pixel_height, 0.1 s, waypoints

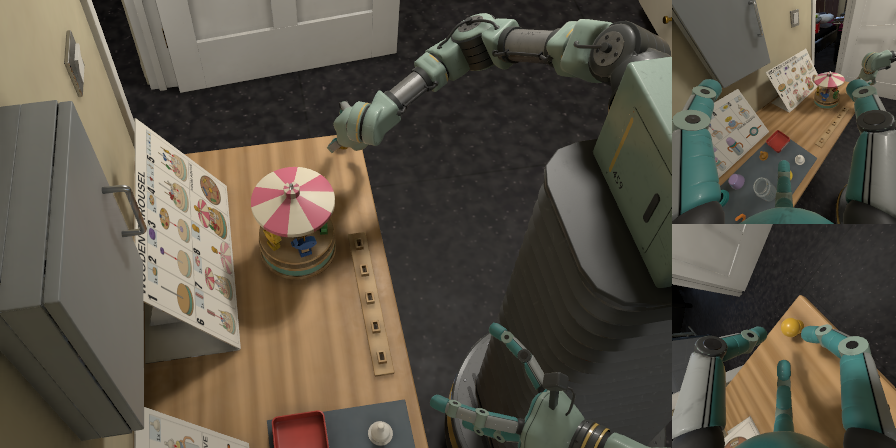R 0 1323 1165, -18 78 60, 22 62 -75, 46, tips 0 -31 147, 27 16 147, -27 15 146. L 162 955 391, -78 25 58, 49 -34 80, 142, tips 0 82 147, 71 -41 147, -71 -41 147. Base. Camera 1406, -2 82 57, 100 2 0

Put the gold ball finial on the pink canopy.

R346131080502497501499t500501500i500500500m500500500 L470385451500500500500 B500500500
